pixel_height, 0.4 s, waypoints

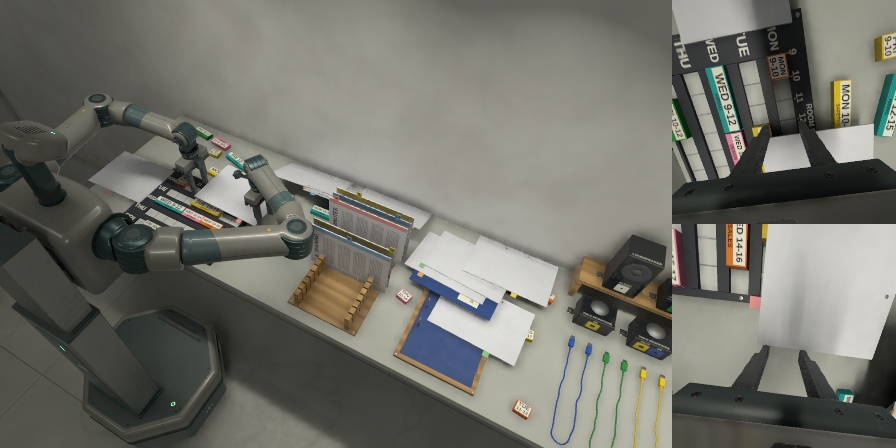R -244 1318 1107, 1 100 -1, 51 0 86, 54. L -521 1317 1269, -1 100 1, 51 0 86, 54. Base. Camera 1387, 1 77 63, 100 -2 0

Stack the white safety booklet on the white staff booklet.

R262215074500500502500 L200184075498500497499 B499499500
